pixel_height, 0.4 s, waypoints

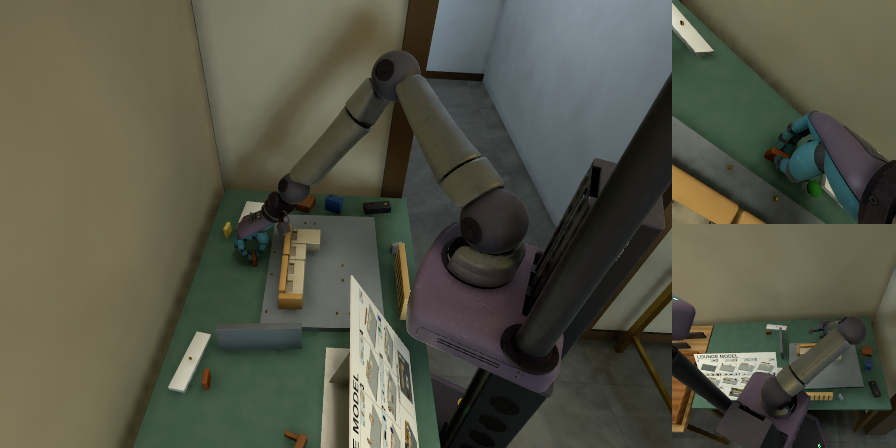R -186 849 787, 0 100 0, -99 0 -10, 7, tips 15 36 124, 23 58 125, 6 59 125, -10 40 61, -21 39 55. Base. Camera 889, 3 68 73, 100 -4 0

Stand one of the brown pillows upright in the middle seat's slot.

R252249056500500500493t503519493i498490496m500491496r500500497l500501498 B500500500
